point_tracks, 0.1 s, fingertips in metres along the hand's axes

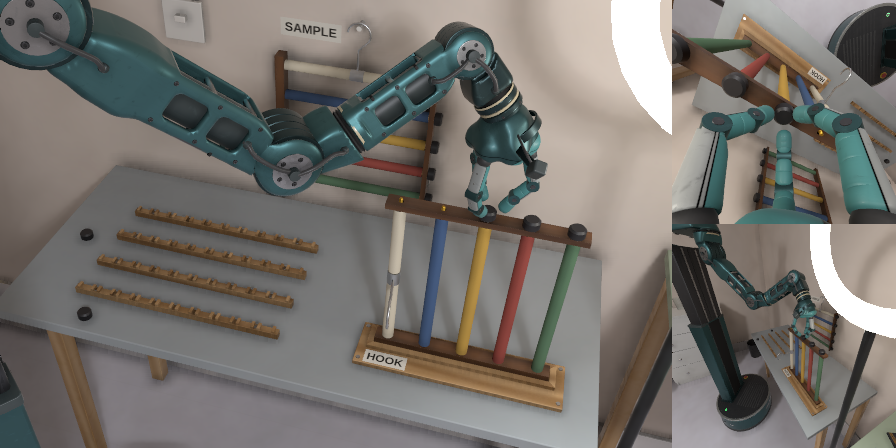R 224 -33 1102, -3 77 64, -98 -16 14, 25, tips 0 -21 152, 18 10 152, -18 10 152. Base. Camera 1759, 2 -76 -64
0: (502.8, 130.8, 1.025)
1: (504.3, 202.6, 1.099)
2: (473.1, 197.9, 1.105)
3 thumb: (0.000, -0.021, 0.152)
4 index: (0.018, 0.010, 0.152)
5 middle: (-0.018, 0.010, 0.152)
base: (0.000, 0.000, 0.000)

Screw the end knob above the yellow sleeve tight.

0: (502.4, 132.4, 1.026)
1: (503.8, 200.8, 1.105)
2: (473.3, 201.8, 1.101)
4 index: (0.018, 0.011, 0.152)
5 middle: (-0.018, 0.011, 0.152)
